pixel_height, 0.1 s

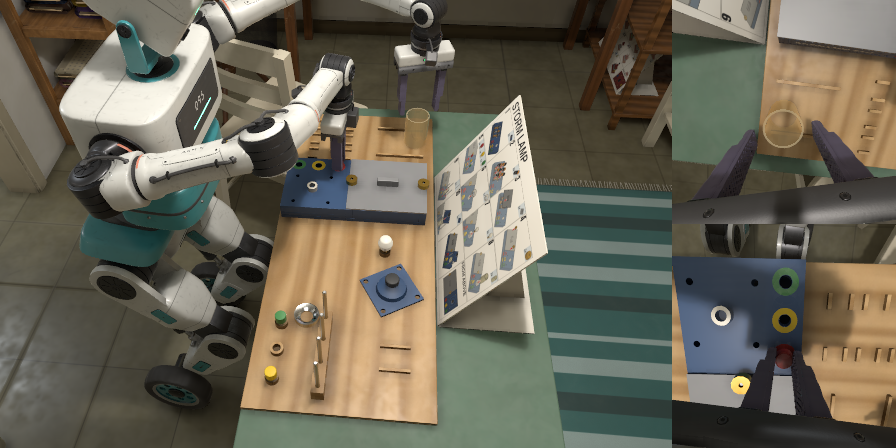R -10 978 1014, 0 100 1, 22 -1 98, 21. L 187 926 1148, 0 100 0, -98 0 -18, 75. Base. Camera 1049, -1 77 64, 100 2 0

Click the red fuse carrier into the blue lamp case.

R338163060500500500489 L418106122500500500500 B500500500
